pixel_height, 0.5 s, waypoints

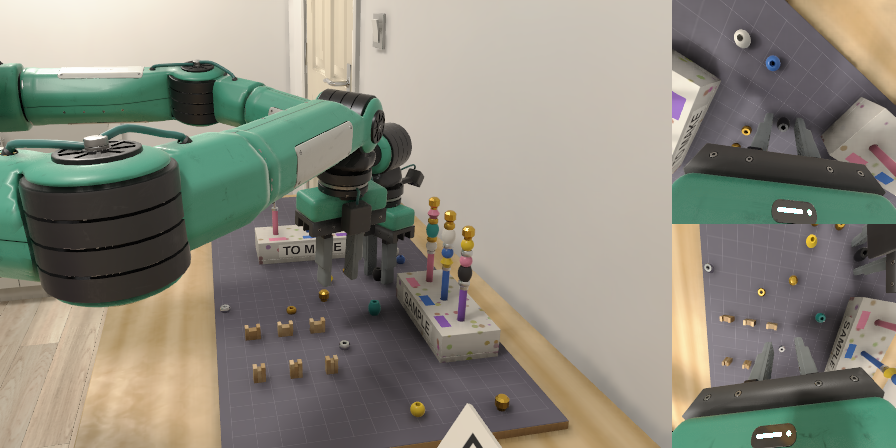R 4 346 738, -5 100 7, 85 0 52, 32. L 72 424 907, 0 100 0, 61 0 -79, 32. Base. Camera 450, 0 35 94, 100 0 0

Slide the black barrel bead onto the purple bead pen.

R337271104 L377271027500500500482 B500500500
